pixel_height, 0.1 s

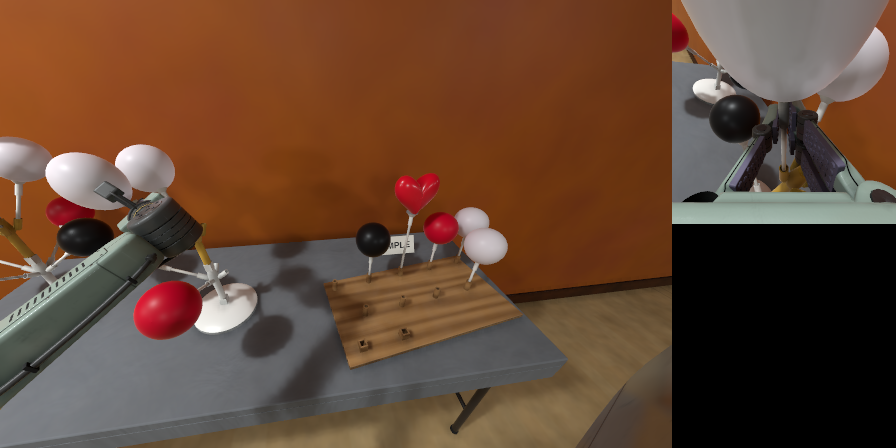R -435 237 440, -74 23 63, 48 -47 74, 8. Base. Camera 643, 0 52 85, 100 0 0

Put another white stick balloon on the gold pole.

R142213401500500500492 B500500500
